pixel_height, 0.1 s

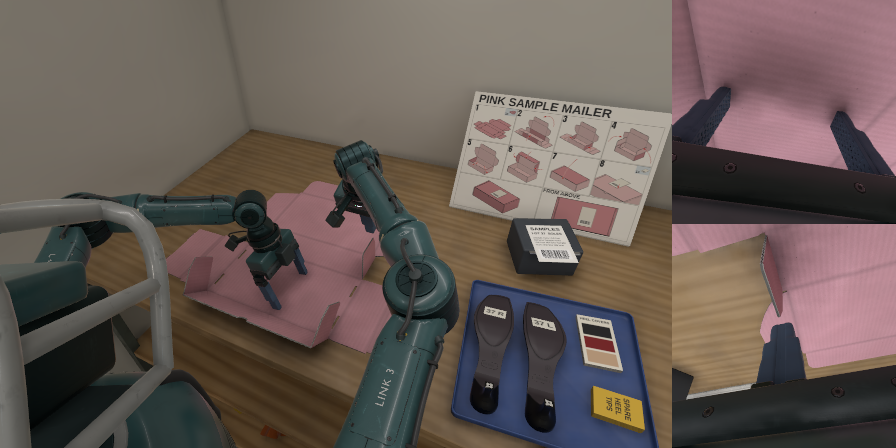R 39 579 674, 14 96 26, -89 0 46, 0. L -148 678 600, 24 96 -12, 46 0 89, 100. Base. Camera 695, -4 64 76, 100 6 0

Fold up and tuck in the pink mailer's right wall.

R375227088509499495500 L288290001499501501501 B500500500
